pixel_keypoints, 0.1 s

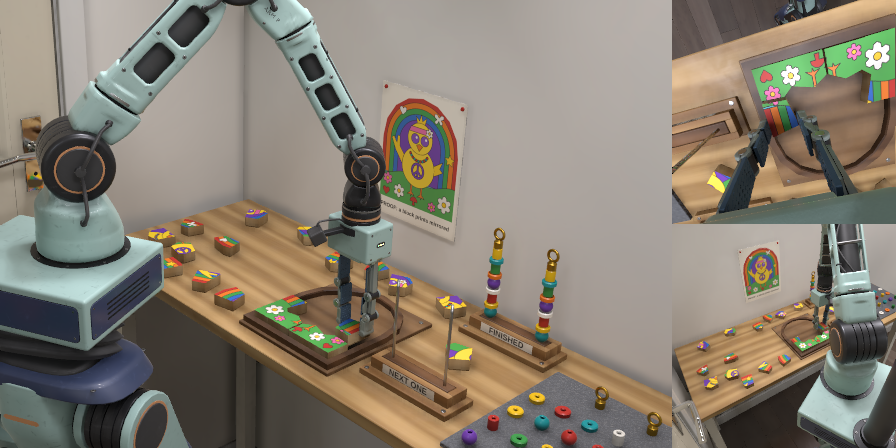R 33 158 1642, -4 92 39, -69 -31 66, 42. Base. Camera 848, 4 -92 -39

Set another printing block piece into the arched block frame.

R522551502530654503507636501 B500500500
